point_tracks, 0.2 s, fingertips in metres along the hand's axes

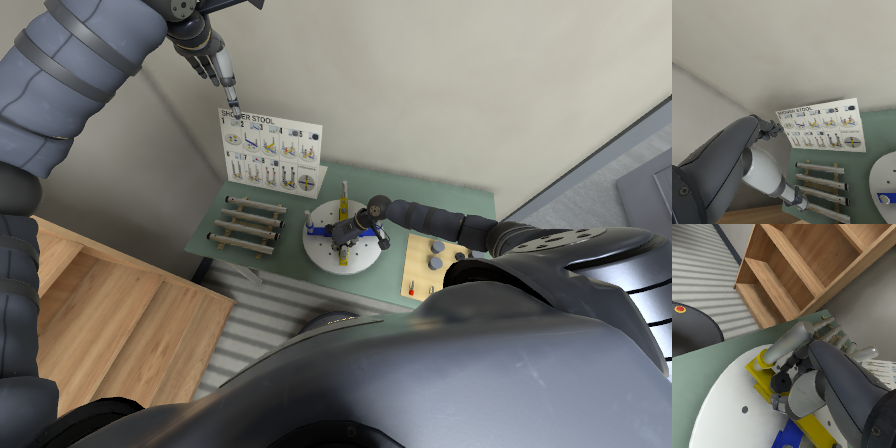R 28 81 790, 0 47 88, -97 22 -12, 21, tips 14 22 124, 16 71 126, 6 45 69, -10 41 62, -22 40 56. L -211 -263 457, 0 47 88, 34 83 -44, 96, tips 15 12 123, 21 -106 124, 4 -106 125, -13 -107 122, -28 -104 102. Base. Head -20 62. Camera 820, 0 -47 -88
0: (344.0, 231.0, 0.684)
1: (348.4, 244.5, 0.793)
2: (337.2, 247.2, 0.788)
3 thumb: (0.014, 0.022, 0.124)
4 index: (0.016, 0.071, 0.126)
5 middle: (0.006, 0.045, 0.069)
6 ring: (-0.010, 0.041, 0.062)
7 little: (-0.022, 0.040, 0.056)
10: (200.3, 19.3, 0.351)
11: (235.6, 111.4, 0.432)
12: (227.8, 78.6, 0.483)
13 thumb: (0.015, 0.012, 0.123)
14 index: (0.021, -0.106, 0.124)
15 middle: (0.004, -0.106, 0.125)
16 ring: (-0.013, -0.107, 0.122)
17 little: (-0.028, -0.104, 0.102)
base: (0.000, 0.000, 0.000)
head: (-0.348, 1.082)

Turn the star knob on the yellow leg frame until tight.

0: (343.9, 230.9, 0.684)
1: (347.6, 244.6, 0.792)
2: (338.0, 247.0, 0.788)
3 thumb: (-0.002, 0.028, 0.124)
4 index: (0.031, 0.066, 0.126)
5 middle: (0.006, 0.045, 0.068)
7 little: (-0.021, 0.041, 0.055)
10: (200.4, 19.3, 0.352)
11: (235.7, 111.4, 0.432)
12: (227.9, 78.6, 0.483)
head: (-0.345, 1.081)
